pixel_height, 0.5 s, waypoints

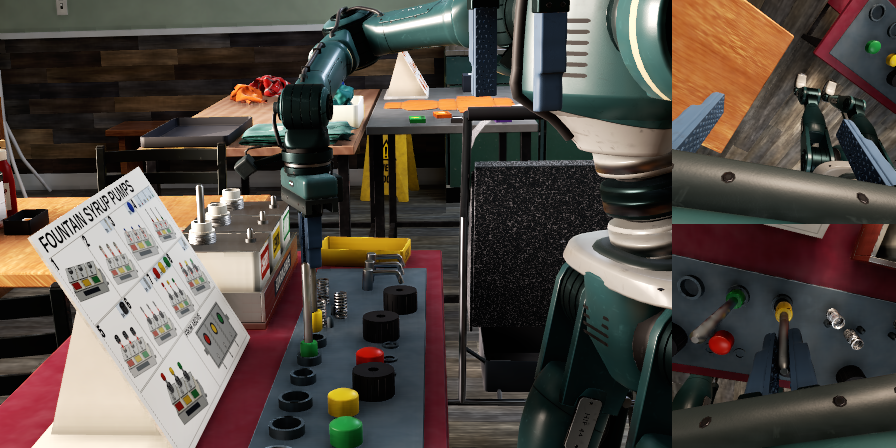R -46 372 1388, 0 100 0, -34 0 94, 11. L 141 89 843, 0 100 0, -26 0 96, 110. Base. Camera 499, -1 23 97, 100 3 0

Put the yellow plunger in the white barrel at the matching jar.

R281163240500512500490 L513087410 B500500500
